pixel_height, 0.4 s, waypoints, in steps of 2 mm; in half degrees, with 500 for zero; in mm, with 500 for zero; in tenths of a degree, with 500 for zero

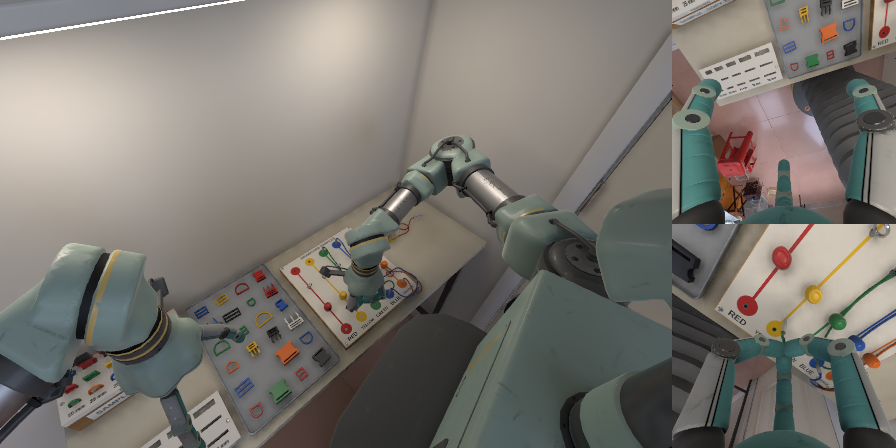R 61 704 393, 0 100 0, 60 0 80, 0, tips 0 -7 134, 7 4 134, -6 4 134. L -207 467 135, 0 100 0, 62 0 78, 142, tips 0 82 147, 71 -41 147, -71 -41 147. Base. Camera 1537, 0 73 69, 100 1 0

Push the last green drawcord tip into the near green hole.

R372298404500499500500t500506496i493495495m507496495 L192380535500500500500 B500500500
